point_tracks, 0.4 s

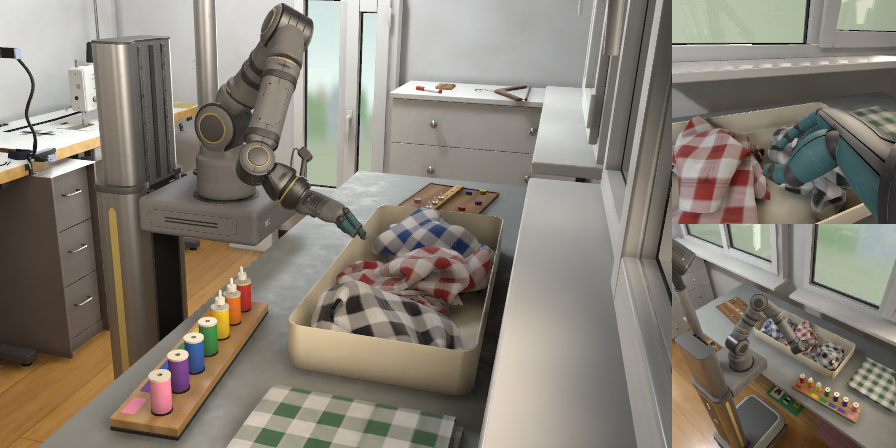R 34 15 1254, 57 56 60, 58 24 -78, 16, tips 13 20 104, 13 59 106, 5 36 62. Base. Camera 580, 2 -95 -32
0: (314.7, 192.3, 1.182)
1: (347.6, 228.7, 1.268)
2: (359.5, 233.6, 1.241)
3: (0.013, 0.020, 0.104)
4: (0.013, 0.059, 0.106)
5: (0.005, 0.036, 0.062)
base: (0.000, 0.000, 0.000)

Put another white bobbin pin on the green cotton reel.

0: (378.4, 177.9, 1.249)
1: (391.9, 216.4, 1.344)
2: (407.4, 219.9, 1.323)
5: (0.005, 0.037, 0.062)
